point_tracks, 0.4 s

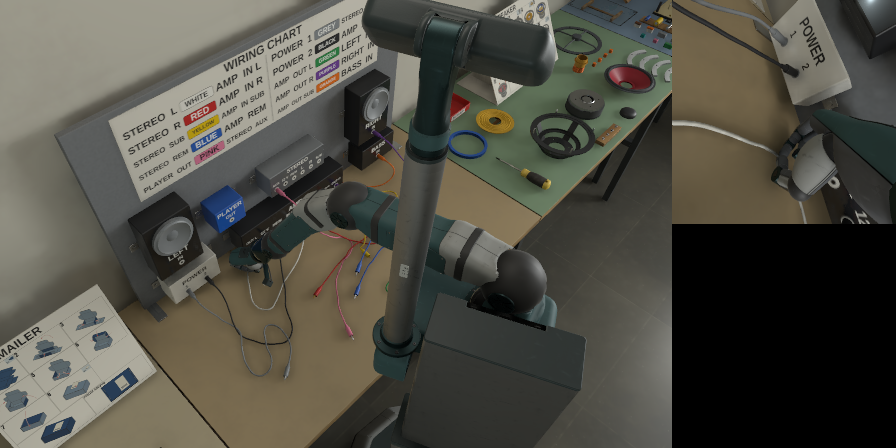R -253 132 1619, 6 42 90, -97 -19 16, 0, tips 17 39 107, 19 52 108, 7 43 74. Base. Camera 1326, 0 -64 -77
0: (238.5, 253.0, 1.511)
1: (250.8, 269.3, 1.618)
2: (244.3, 267.9, 1.621)
3: (0.017, 0.039, 0.107)
4: (0.019, 0.052, 0.108)
5: (0.007, 0.043, 0.074)
base: (0.000, 0.000, 0.000)

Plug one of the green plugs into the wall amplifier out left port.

0: (237.7, 250.5, 1.489)
1: (250.0, 267.6, 1.596)
2: (243.3, 266.2, 1.599)
3: (0.018, 0.044, 0.104)
4: (0.020, 0.047, 0.105)
5: (0.007, 0.043, 0.071)
